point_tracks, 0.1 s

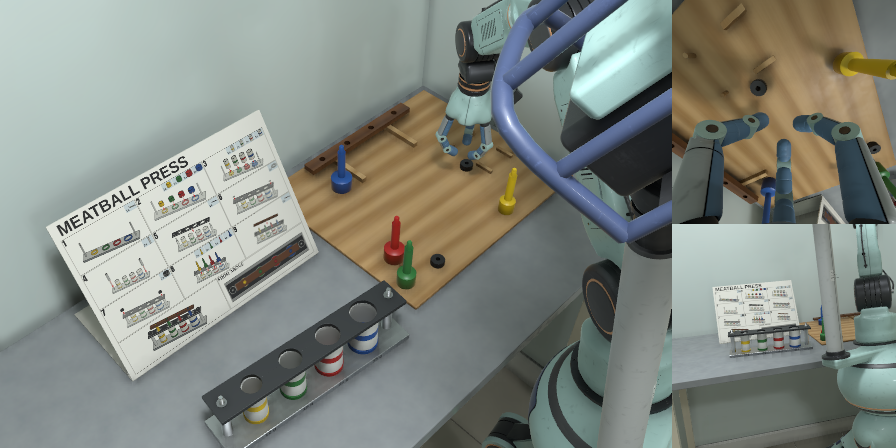R 256 -151 1554, 0 69 72, -31 68 -66, 30, tips 0 -28 145, 18 10 144, -18 10 144. Base. Camera 1128, 0 -69 -73
0: (470.5, 99.3, 1.468)
1: (465.6, 140.1, 1.570)
2: (460.5, 155.6, 1.538)
3: (0.000, -0.028, 0.145)
4: (0.018, 0.010, 0.144)
5: (-0.018, 0.010, 0.144)
base: (0.000, 0.000, 0.000)

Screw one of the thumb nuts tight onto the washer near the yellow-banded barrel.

0: (475.7, 96.1, 1.507)
1: (469.7, 135.2, 1.611)
2: (466.6, 151.4, 1.577)
3: (0.000, -0.027, 0.145)
4: (0.017, 0.010, 0.144)
5: (-0.017, 0.010, 0.144)
